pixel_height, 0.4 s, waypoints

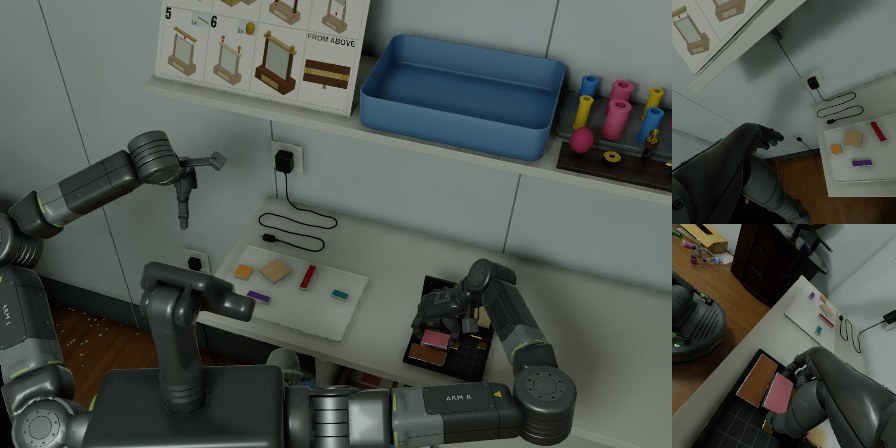R 203 1225 943, 8 100 -1, -94 8 34, 34, tips 15 12 125, 15 79 125, 6 45 63, -10 43 56, -22 42 51. L -297 932 1047, 0 100 0, 4 0 -100, 96, tips 15 12 123, 21 -106 124, 4 -106 125, -13 -107 122, -28 -104 102. Camera 1255, 0 69 73, 100 1 0

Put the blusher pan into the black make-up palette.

R434338024500500500485t501509499i501491499m500500500r500499500l501500500 L186202323500500500500
